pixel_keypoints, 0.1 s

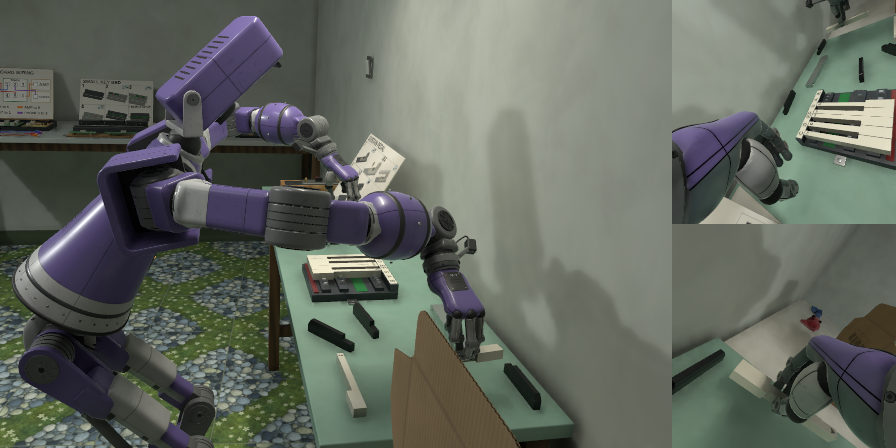R 219 218 976, 0 99 17, 29 16 -94, 7, tips 15 33 124, 24 55 125, 7 55 125, -10 41 57. L 11 -52 1558, -5 95 31, -87 -20 46, 26, tips 15 -26 124, 24 -67 125, 6 -68 126, -10 -40 66. Base. Camera 1415, 5 -95 -32

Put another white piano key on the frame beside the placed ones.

R628584499623681495629688502t501511496i499495498m499495497r500501498 L505406500495468501511473499t500500500i500500500m500500500r500500499
